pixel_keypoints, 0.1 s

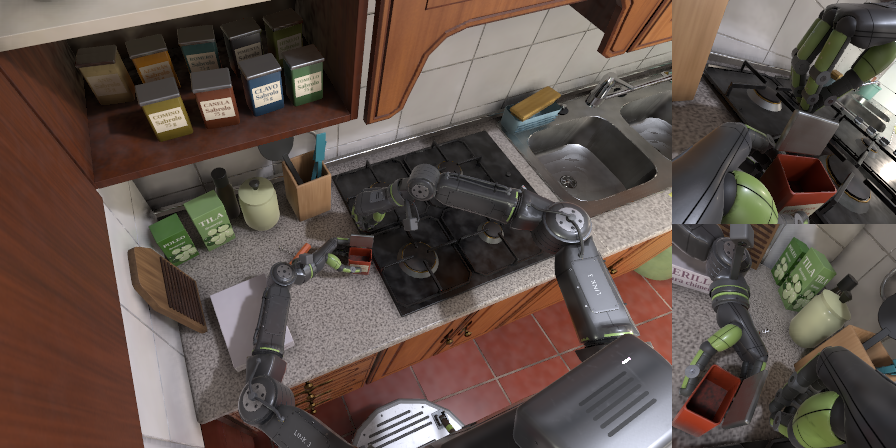R 77 4 1051, -8 52 85, -99 -16 1, 0, tips 15 41 124, 21 52 126, 4 49 125, -12 51 122, -28 53 109. L 59 95 1082, 91 29 29, -10 84 -53, 40, tips 15 -17 125, 21 -72 125, 4 -72 125, -12 -71 122, -28 -73 109. Camera 1015, 2 -53 -85

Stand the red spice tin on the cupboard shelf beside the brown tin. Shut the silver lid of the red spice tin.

R533470509532509508521507508t500503499i500497499m500499499r500500500l500501500 L480533500520563502521538498t500498500i500499500m500501500r500501500l500505500
